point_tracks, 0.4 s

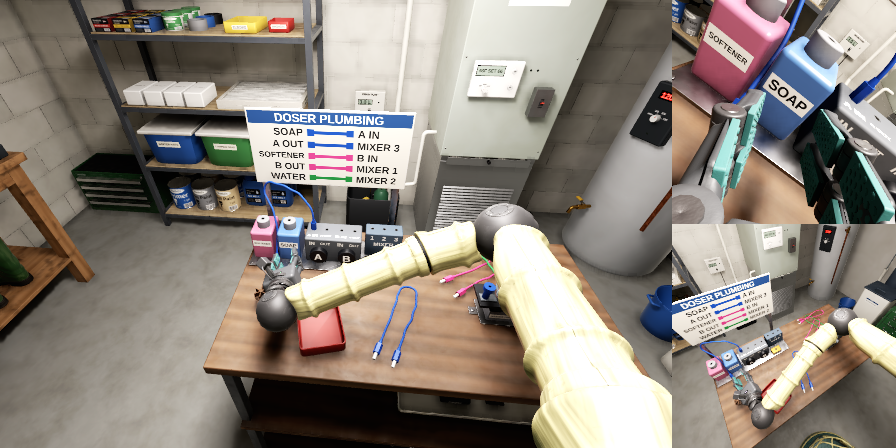R -135 102 905, -5 -35 93, 94 -32 -8, 42. Camera 733, 0 -78 -63
0: (281.7, 282.3, 0.793)
1: (276.0, 263.2, 0.907)
2: (296.8, 256.2, 0.902)

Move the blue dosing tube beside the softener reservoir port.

0: (266.8, 249.8, 0.775)
1: (265.8, 238.1, 0.894)
2: (288.3, 230.9, 0.887)
